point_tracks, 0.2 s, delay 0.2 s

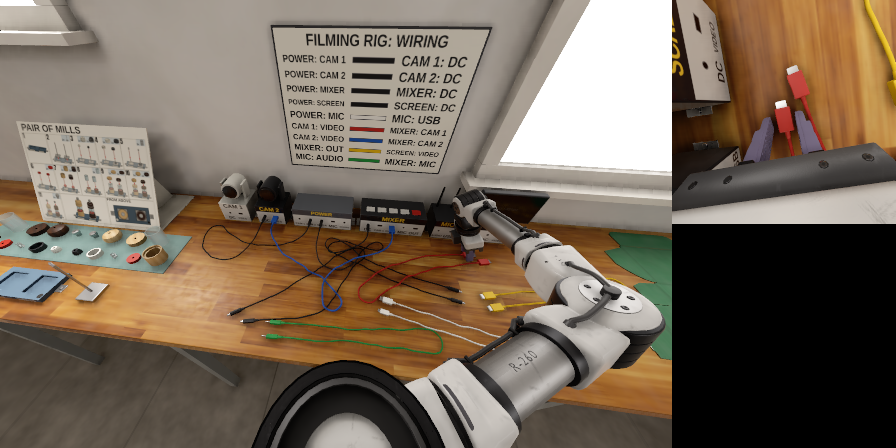R 441 98 753, 35 69 64, -5 70 -72, 32. Base. Camera 1460, 0 -72 -70
0: (467.1, 228.2, 0.676)
1: (463.5, 246.2, 0.771)
2: (469.1, 258.3, 0.734)
base: (0.000, 0.000, 0.000)

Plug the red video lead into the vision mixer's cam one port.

0: (466.7, 228.7, 0.678)
1: (464.8, 250.4, 0.762)
2: (466.9, 255.1, 0.747)
